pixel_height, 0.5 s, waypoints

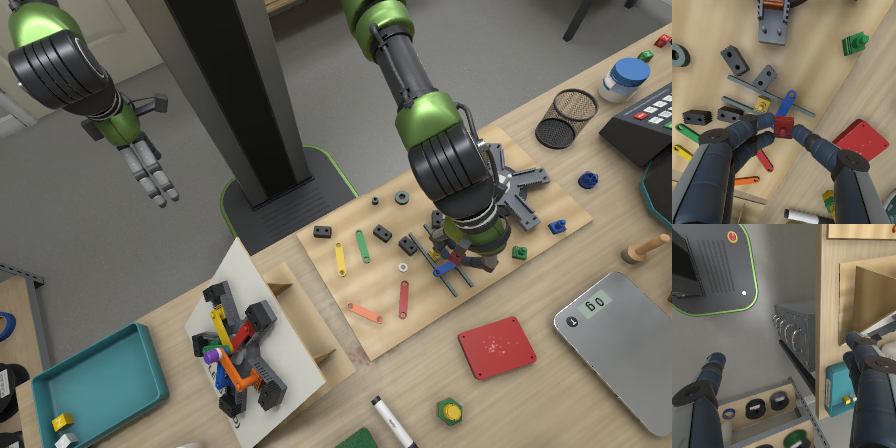R -363 534 361, 15 96 -25, 47 -29 -83, 126, tips 0 -75 146, 12 74 147, -12 74 147. L 162 609 217, 1 100 3, 77 1 -64, 17, tips 0 17 145, 12 -18 147, -12 -17 147. Base. Camera 697, -7 90 42, 100 8 0

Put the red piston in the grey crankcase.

R159173164500500500500i500500500m500500500 L507213112499418490485t500492497i500507497m500508498 B500500500
